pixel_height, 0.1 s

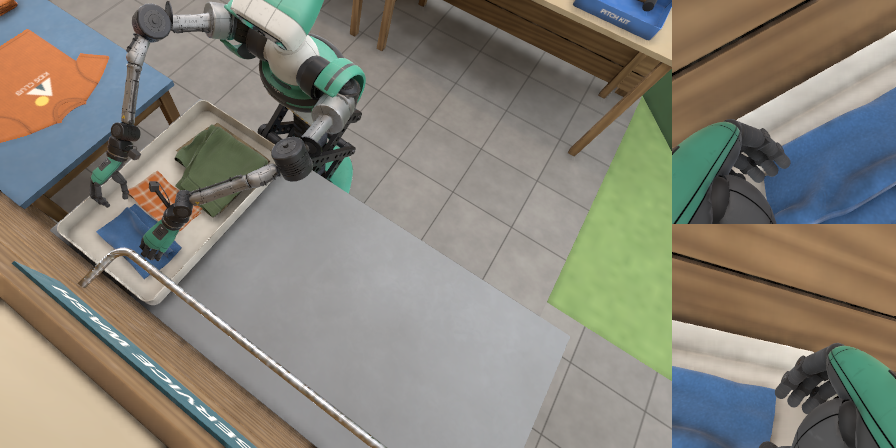R -644 1132 573, 5 90 -43, -76 -25 -60, 41, tips 15 19 124, 21 75 125, 4 75 125, -13 75 122, -28 77 109. L -493 1157 440, -24 96 12, 64 6 77, 57, tips 15 -11 125, 21 -82 125, 4 -83 125, -12 -84 121, -28 -85 109. Base. Camera 1234, 5 91 41, 100 -6 0

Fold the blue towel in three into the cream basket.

R116200095505499498501t500499500i500501500m500501500r500501500l500501500 L158241076500500500498t501500500i500502500 B500500500
